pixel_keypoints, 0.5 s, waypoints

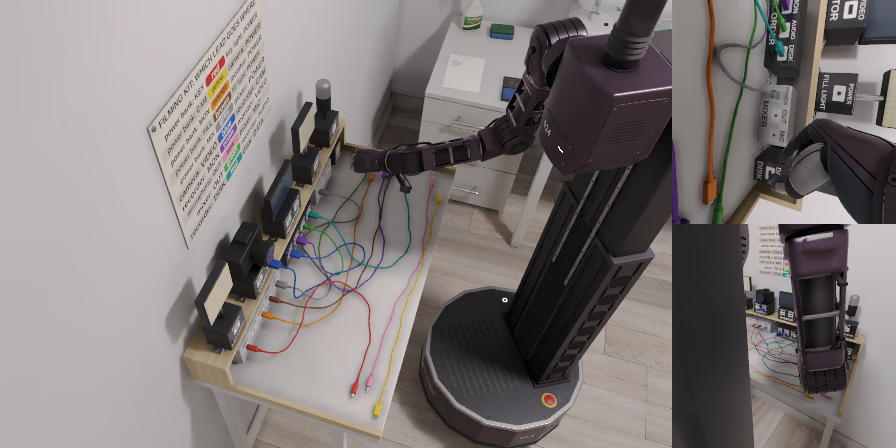R 69 -166 1645, -15 -16 98, -99 10 -13, 9, tips 12 24 104, 13 54 106, 6 37 62, -8 34 55, -18 33 50. Base. Camera 2048, 0 -62 -78

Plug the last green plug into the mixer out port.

R522401533538403525525398533t500500500i500500500m500499499l500501500 B500500500
